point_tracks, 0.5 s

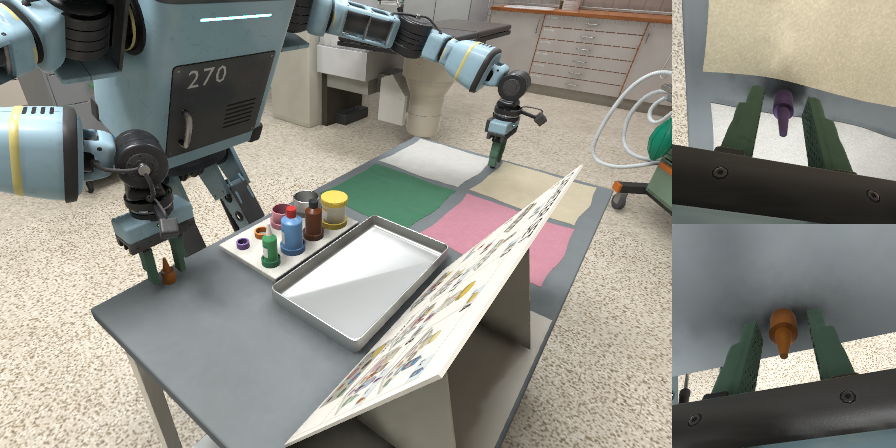R -294 80 687, -4 84 54, -63 39 -67, 38. L 457 -184 1137, -3 84 54, -63 41 -67, 33. Base. Camera 472, 3 -84 -54
0: (151.6, 209.7, 0.622)
1: (181.0, 261.5, 0.706)
2: (150.1, 277.4, 0.667)
10: (504.8, 117.8, 1.072)
11: (490.8, 161.7, 1.119)
12: (497.4, 156.2, 1.154)
base: (0.000, 0.000, 0.000)

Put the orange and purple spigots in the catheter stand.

0: (151.6, 209.9, 0.622)
1: (178.5, 263.0, 0.703)
2: (153.0, 276.2, 0.670)
10: (504.8, 117.7, 1.072)
11: (491.3, 161.2, 1.122)
12: (496.8, 156.6, 1.151)
